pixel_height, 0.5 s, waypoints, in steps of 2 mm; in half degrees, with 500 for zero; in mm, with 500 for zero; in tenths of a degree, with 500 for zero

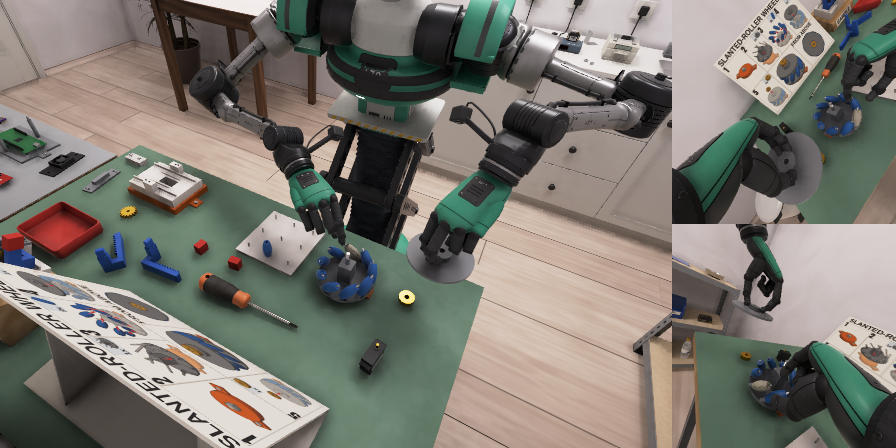R 25 513 500, 37 85 -38, 26 -49 -84, 15, tips 15 25 124, 15 68 125, 6 43 74, -10 40 66, -21 39 60. L 189 438 406, 0 100 0, 78 0 63, 26, tips 15 -26 124, 24 -66 125, 6 -68 125, -11 -43 56, -22 -42 51. Base. Camera 1408, 3 69 72, 100 -4 0

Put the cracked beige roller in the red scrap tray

R348246435499500500501t500500500i500500500m500500500l501500500 L441247485500500500485t501482495i499509498m500509497r500500500l501501500 B500500500
